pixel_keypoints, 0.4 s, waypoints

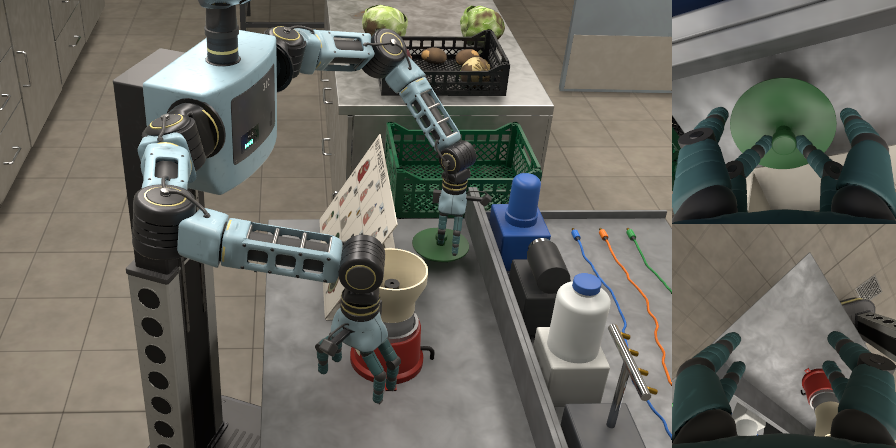R 34 243 1405, -2 83 55, -80 -34 49, 90, tips 18 -53 131, 19 53 131, -19 53 131, -19 -53 131. L 284 27 2183, -2 84 55, -18 53 -82, 112, tips 19 66 131, 19 -66 131, -19 -20 134, -19 20 134. Base. Camera 1292, 2 -84 -55

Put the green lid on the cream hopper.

R522637500547744501493703499t500500500i500500500m500500500r500499500 L619438443611526443615481446t500500500i500500500m500518494r500483495 B500500500
